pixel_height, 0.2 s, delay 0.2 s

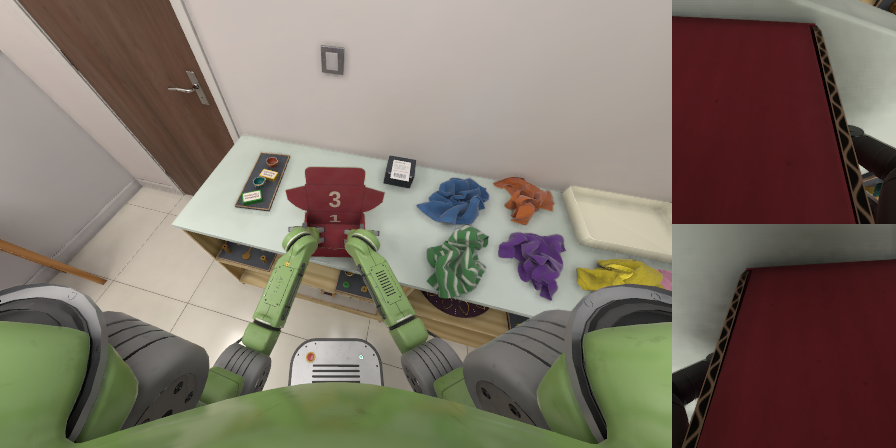R 94 746 424, 9 81 58, -100 5 9, 17, tips 18 -18 128, 18 15 128, -18 13 125, -18 -18 128. L -105 737 434, -4 79 62, -100 -4 -1, 25, tips 19 21 130, 18 -20 130, -18 -21 131, -18 20 130. Base. Head 0 57. Camera 760, 0 84 54, 100 0 0

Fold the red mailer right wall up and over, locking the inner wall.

R361232038494498505502t500501499i500503501m500501500r500502499 L305230040489504497501t500501500i500500500m500500500r500500500 B500500500 E500500
